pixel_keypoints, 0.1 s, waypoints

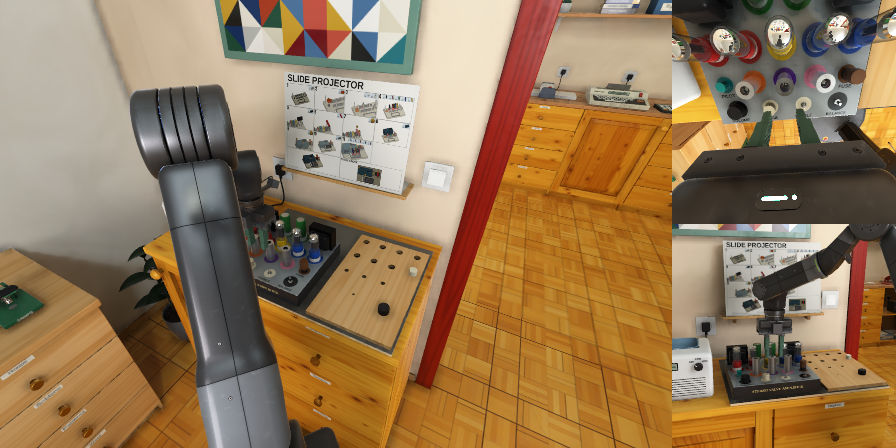R -214 50 867, 0 81 58, 89 27 -37, 34. Base. Camera 689, 0 -81 -58

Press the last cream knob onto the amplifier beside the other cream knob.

R451459485447511486464519486 B500500500
